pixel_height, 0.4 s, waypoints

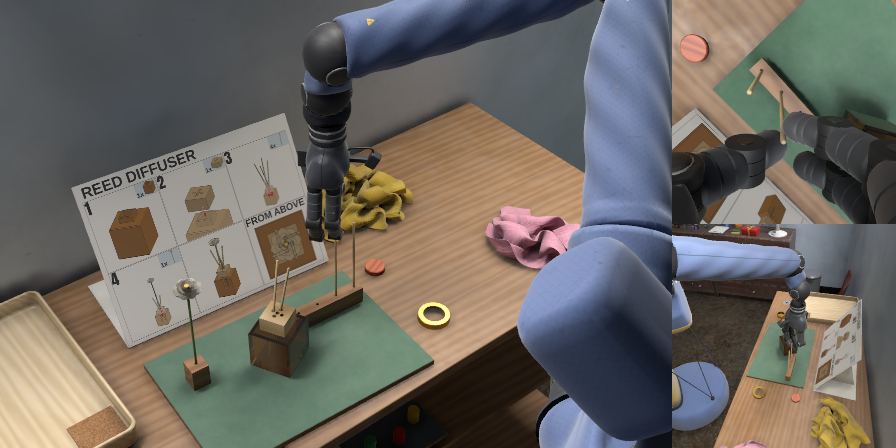R -14 1055 1263, 1 100 -3, -19 -3 -98, 0, tips 0 -10 175, 15 8 176, -15 18 178. Base. Camera 1263, 0 64 77, 100 0 0

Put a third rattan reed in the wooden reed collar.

R330199274500500500501t500501499i500498499m500501500 B500500500
